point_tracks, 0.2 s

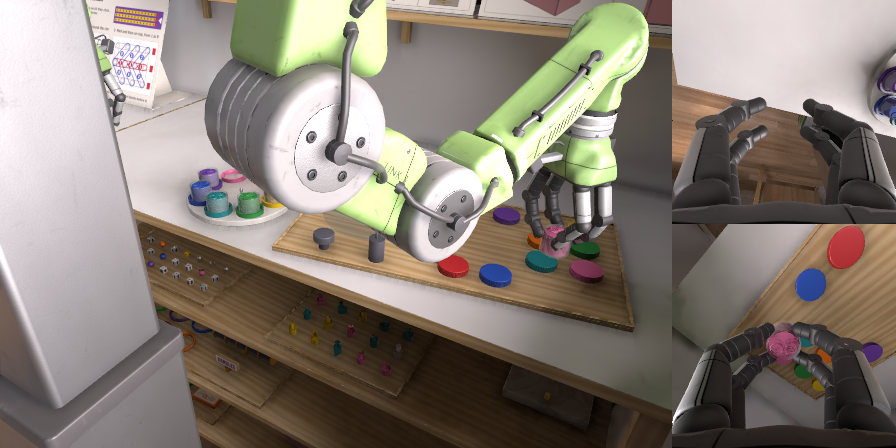R 312 12 716, 0 86 52, -40 -47 78, 18, tips 19 -17 145, 18 17 145, -18 17 145, -18 -17 145. L -465 -201 988, -1 86 51, 96 16 -24, 40, tips 18 28 147, 18 -28 147, -18 -28 146, -18 28 147. Base. Camera 1277, 1 -86 -52
0: (578.4, 152.1, 0.654)
1: (567.8, 238.3, 0.701)
2: (547.5, 225.1, 0.731)
3: (0.019, -0.017, 0.145)
4: (0.018, 0.017, 0.145)
5: (-0.018, 0.017, 0.145)
6: (-0.018, -0.017, 0.145)
10: (79.5, 55.4, 0.926)
11: (107.9, 120.9, 0.980)
12: (81.7, 117.4, 0.995)
13: (0.018, 0.028, 0.147)
14: (0.018, -0.028, 0.147)
15: (-0.018, -0.028, 0.146)
16: (-0.018, 0.028, 0.147)
base: (0.000, 0.000, 0.000)

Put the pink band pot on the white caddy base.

0: (537.5, 141.3, 0.677)
1: (525.6, 223.0, 0.730)
2: (514.5, 215.4, 0.749)
3: (0.018, -0.008, 0.142)
4: (0.018, 0.001, 0.139)
5: (-0.018, 0.002, 0.139)
6: (-0.018, -0.001, 0.140)
10: (79.4, 55.5, 0.926)
11: (107.9, 120.9, 0.980)
12: (81.7, 117.5, 0.995)
13: (0.018, 0.029, 0.147)
14: (0.018, -0.027, 0.147)
16: (-0.018, 0.029, 0.147)
